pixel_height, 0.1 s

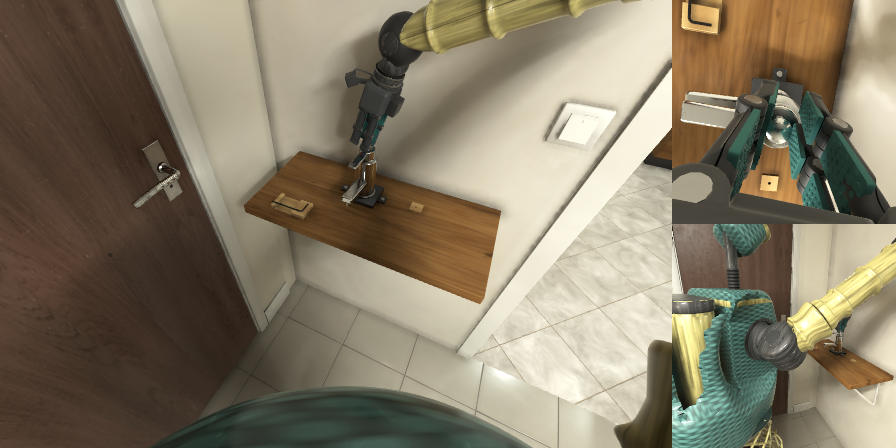R 70 405 669, -22 96 15, 56 0 83, 22. Base. Head -4 47. Camera 587, 0 73 68, 100 0 0

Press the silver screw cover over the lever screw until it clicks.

R363139173500500500478 B500500500 E500500
